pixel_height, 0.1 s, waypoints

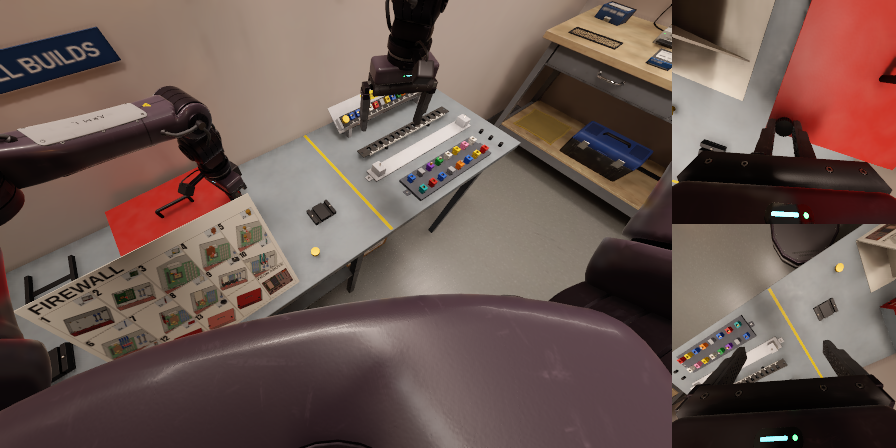R 119 329 440, 0 100 0, -99 0 -17, 110. L -290 557 392, 0 100 0, -81 0 58, 23. Base. Camera 669, 0 87 49, 100 0 0

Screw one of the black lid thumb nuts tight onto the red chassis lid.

R390120340 L236199112501556500489 B500500500
